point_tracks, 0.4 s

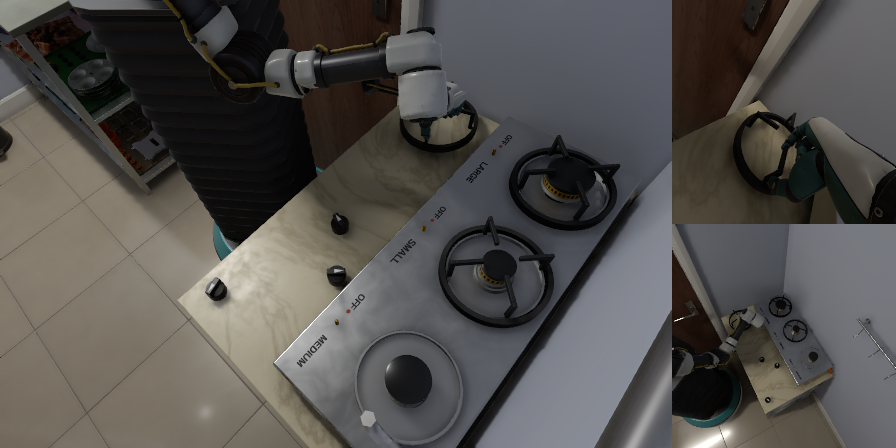R 201 -211 841, 16 41 90, 44 -84 30, 28, tips 15 17 124, 15 75 125, 6 45 63, -10 43 56, -22 41 51. Base. Camera 683, -9 -53 -84
0: (434.6, 80.2, 0.733)
1: (427.0, 130.8, 0.833)
2: (435.5, 113.3, 0.848)
3: (0.015, 0.017, 0.124)
4: (0.015, 0.075, 0.125)
5: (0.006, 0.045, 0.063)
6: (-0.010, 0.043, 0.056)
7: (-0.022, 0.041, 0.051)
base: (0.000, 0.000, 0.000)

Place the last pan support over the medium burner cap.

0: (434.9, 76.7, 0.726)
1: (428.7, 125.0, 0.829)
2: (434.5, 113.1, 0.838)
3: (0.017, 0.042, 0.118)
4: (0.018, 0.049, 0.118)
7: (-0.021, 0.041, 0.052)
